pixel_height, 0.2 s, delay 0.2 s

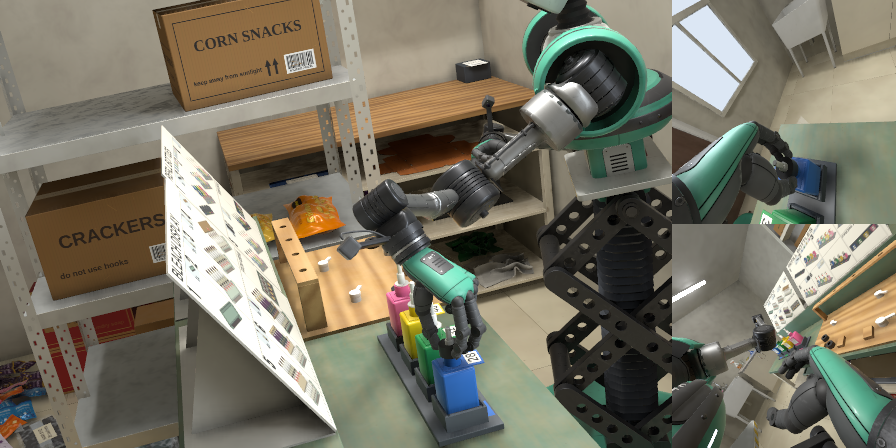R 286 524 1657, 45 1 -89, -89 1 -45, 51, tips 15 14 124, 24 80 126, 6 80 125, -10 40 66, -21 39 60. L 63 572 994, -3 100 -4, -77 0 64, 25, tips 14 -24 124, 23 -63 125, 6 -66 125, -10 -43 56, -22 -42 51. Base. Camera 707, -6 34 94, 99 17 0

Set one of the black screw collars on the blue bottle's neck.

R507159183500500500499t500500500i500500500m499499500r500500500l500500500 L449345133500500500484t503483495i499507498m500509496r500500500l500500500 B500500500
